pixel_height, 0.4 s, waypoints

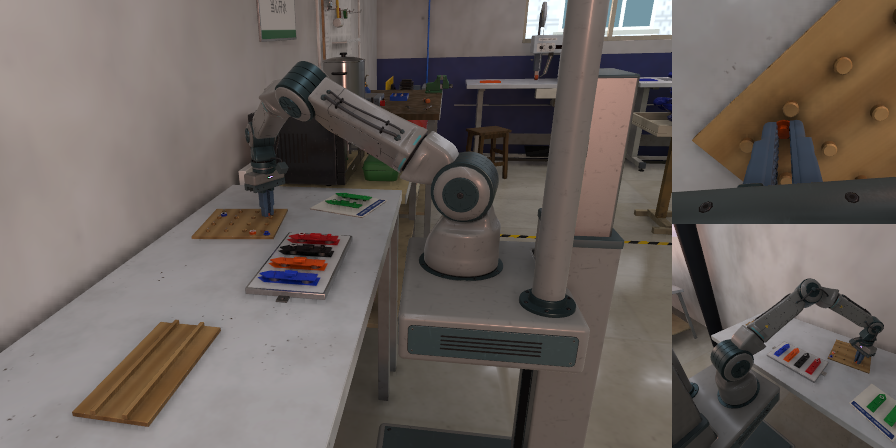R -212 476 1357, 0 100 0, -67 0 -75, 9. Base. Camera 499, -1 36 93, 100 3 0

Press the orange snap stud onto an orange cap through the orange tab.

R266204043500500500491
